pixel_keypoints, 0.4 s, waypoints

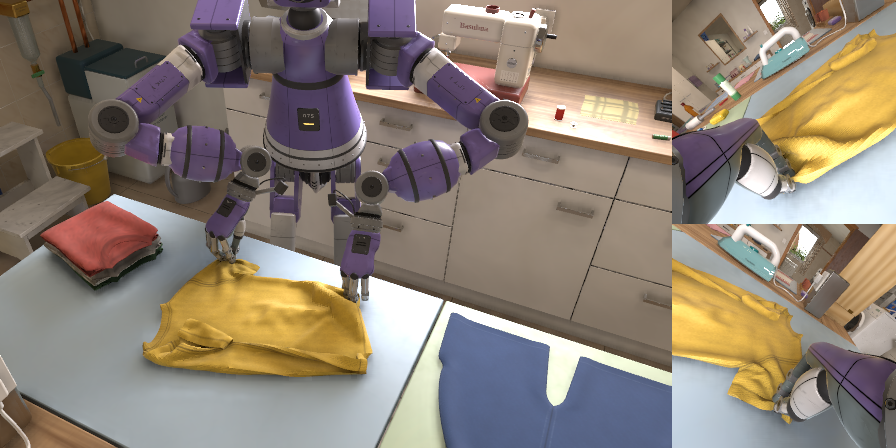R -236 74 1271, -4 82 57, -60 44 -67, 0, tips 15 41 124, 22 49 125, 2 49 126, -13 47 121. L 32 145 1178, -1 83 56, 22 -54 81, 0, tips 16 -38 125, 22 -51 126, 6 -50 126, -13 -47 122. Base. Camera 850, 0 -79 -61

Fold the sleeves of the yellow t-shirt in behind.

R386470485393534486387541486t505538479i496478488m503488494r500501501 L517522499517587500515596500t505459477i497525487m498513492r500500500 B500500500
